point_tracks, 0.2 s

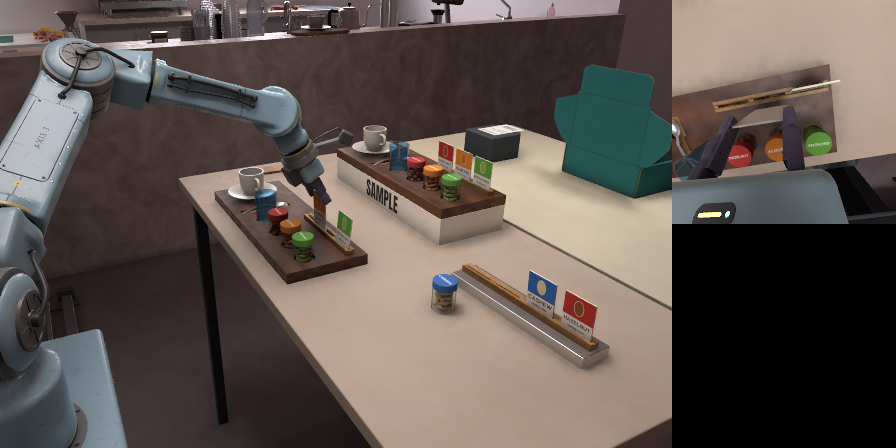R -24 -52 1122, 43 75 50, 46 29 -84, 53. Base. Camera 542, 0 -91 -42
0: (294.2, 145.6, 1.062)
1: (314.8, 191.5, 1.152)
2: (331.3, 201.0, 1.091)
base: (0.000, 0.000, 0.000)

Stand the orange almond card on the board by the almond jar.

0: (300.0, 149.4, 1.072)
1: (321.2, 194.3, 1.161)
2: (337.0, 203.4, 1.103)
